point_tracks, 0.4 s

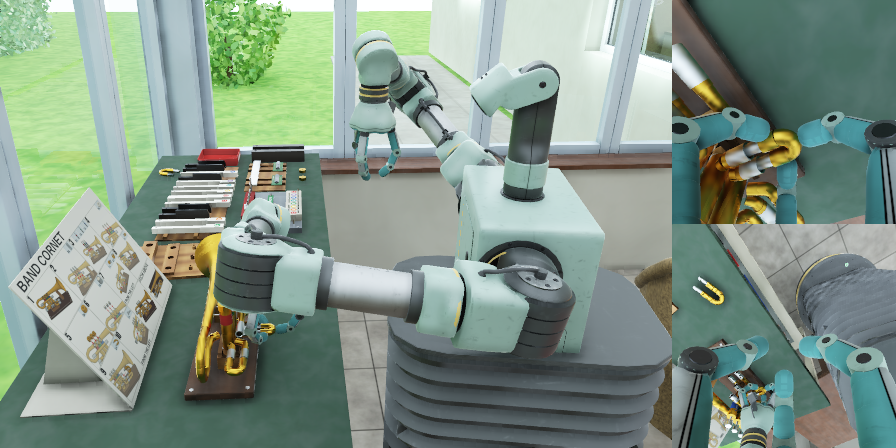R 75 -115 1225, 0 91 42, 53 36 -77, 31, tips 0 -24 147, 21 12 147, -20 12 147. L -131 214 1122, -2 91 42, 100 -1 8, 29, tips 0 21 130, 22 -9 131, -21 -9 131. Base. Camera 735, 0 -90 -43
0: (372.1, 113.6, 1.174)
1: (363.4, 165.7, 1.245)
2: (377.4, 172.7, 1.205)
3: (0.000, -0.024, 0.147)
4: (0.021, 0.012, 0.147)
5: (-0.020, 0.012, 0.147)
10: (265.9, 279.5, 1.072)
11: (280.4, 332.5, 1.124)
12: (254.9, 333.1, 1.120)
13: (0.000, 0.021, 0.130)
14: (0.022, -0.009, 0.131)
15: (-0.021, -0.009, 0.131)
base: (0.000, 0.000, 0.000)

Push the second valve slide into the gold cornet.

0: (371.9, 113.6, 1.174)
1: (363.2, 165.7, 1.245)
2: (377.3, 172.8, 1.205)
3: (0.000, -0.025, 0.147)
10: (262.2, 279.3, 1.071)
11: (272.5, 332.4, 1.123)
12: (255.6, 332.8, 1.120)
13: (0.000, 0.013, 0.126)
14: (0.005, -0.004, 0.121)
15: (-0.005, -0.003, 0.121)
